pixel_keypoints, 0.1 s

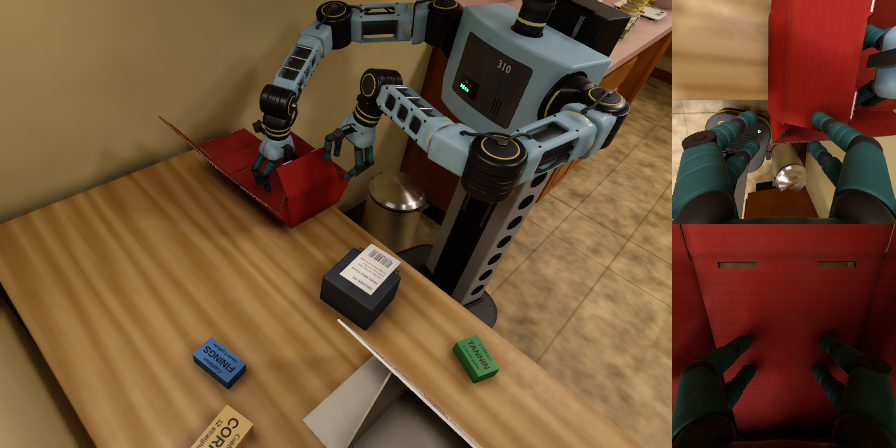R -157 -122 1163, -11 71 70, 71 -43 55, 70, tips 19 -42 131, 19 44 131, -19 40 131, -19 -41 131. L 16 -146 1070, -35 64 69, -67 -68 29, 55, tips 18 36 131, 19 -36 131, -19 -36 131, -19 36 131. Base. Camera 1541, 11 -71 -70

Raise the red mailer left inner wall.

R441376507425444505454422509t500500500i500502500m500505500r500499500 L525351501494393502516425500t501502500i500500500m500500500r500500500 B500500500
